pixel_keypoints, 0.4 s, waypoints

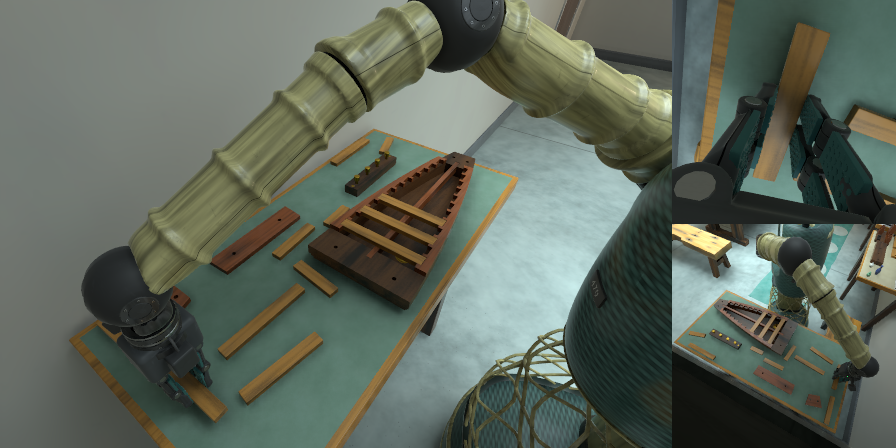R -225 237 553, 0 74 67, 60 -54 60, 23. Base. Camera 587, 0 -74 -67

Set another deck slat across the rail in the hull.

R374588534387667542397653517 B500500501
